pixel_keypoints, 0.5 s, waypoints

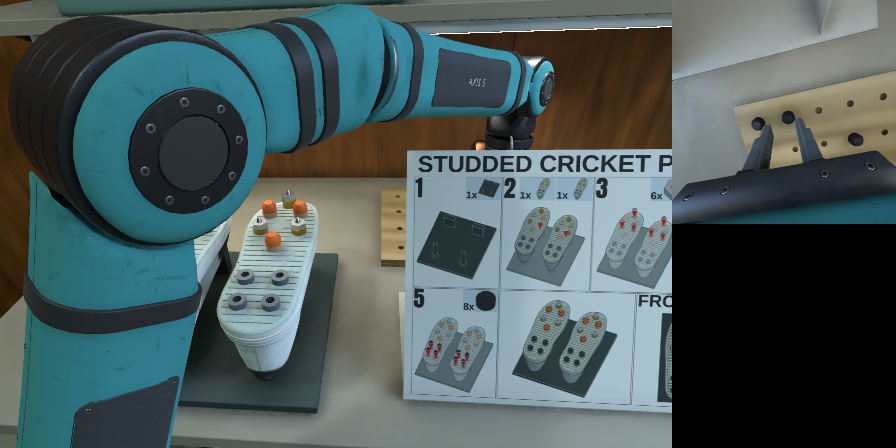R 270 1 727, 2 91 42, -100 -2 9, 31. Base. Camera 478, -5 -83 -55

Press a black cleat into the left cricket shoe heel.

R693401512700507495669507496 B500500500
